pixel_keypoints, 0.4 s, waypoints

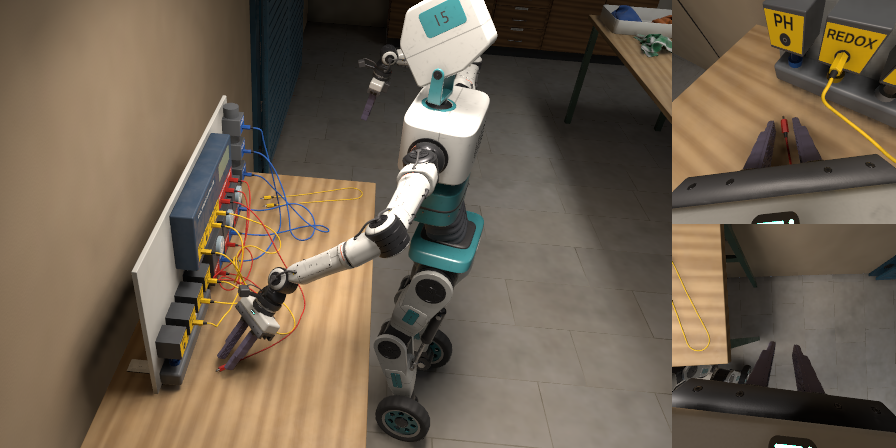R 117 -428 2416, -29 73 62, 26 -56 79, 32. L -281 350 1595, -58 80 15, -55 -52 65, 32. Base. Camera 1274, 6 -80 -59

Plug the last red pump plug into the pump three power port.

R539296500 L416652504388702498392709511 B500500500
